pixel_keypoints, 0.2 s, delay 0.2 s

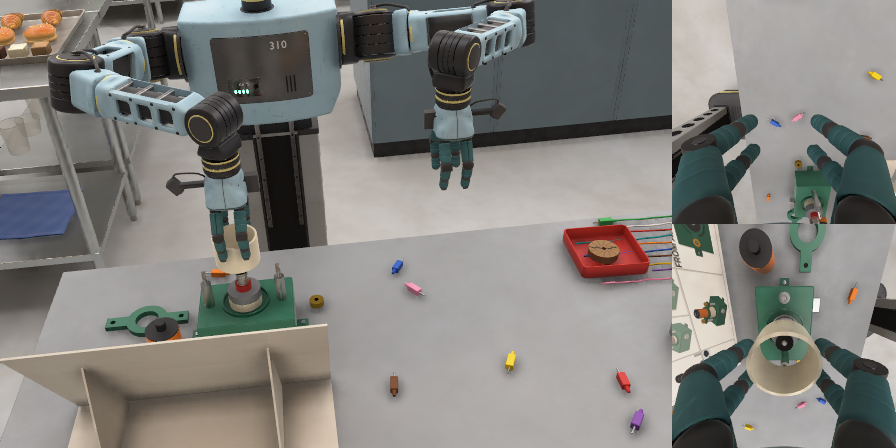R -169 25 1168, 6 82 56, -9 -56 82, 61, tips 19 -38 131, 19 39 131, -19 39 132, -19 -38 131. L 204 -94 1251, 6 82 57, 8 57 -82, 54, tips 19 35 131, 19 -35 131, -19 -35 131, -19 34 131. Base. Camera 885, -6 -82 -57

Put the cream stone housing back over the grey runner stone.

R394477531404581536404547524t500515498i500475495m500477496r500524496 L615329500617437498608404502t500499500i500500500m500500500r500500500 B500500500
